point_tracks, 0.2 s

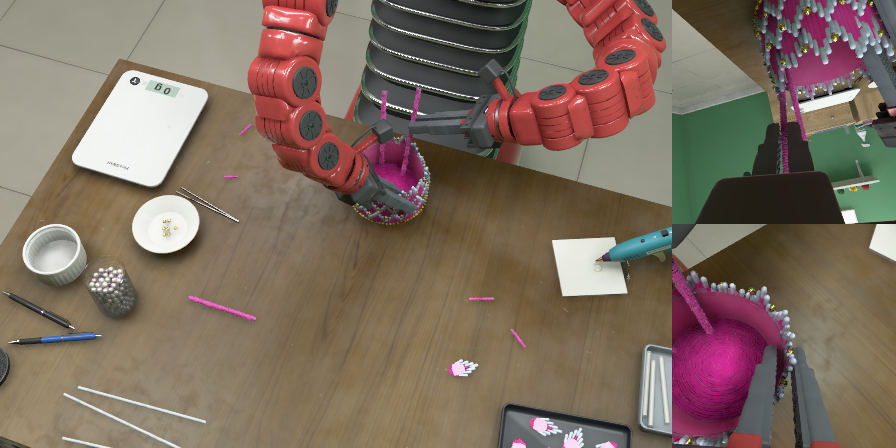R 110 -34 1375, 63 28 72, 36 72 -59, 12. L 130 -156 1356, -77 -3 63, -48 68 -56, 6. Camera 1212, -3 -52 -86
0: (358.1, 177.0, 1.289)
1: (400.4, 194.1, 1.385)
2: (408.6, 208.4, 1.366)
10: (486.1, 119.9, 1.281)
11: (414.6, 128.5, 1.349)
12: (421.8, 118.2, 1.364)

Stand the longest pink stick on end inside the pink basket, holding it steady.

0: (358.2, 177.4, 1.288)
1: (400.8, 194.9, 1.384)
2: (408.3, 208.0, 1.367)
10: (485.8, 120.5, 1.281)
11: (410.4, 135.2, 1.342)
12: (425.8, 113.0, 1.373)
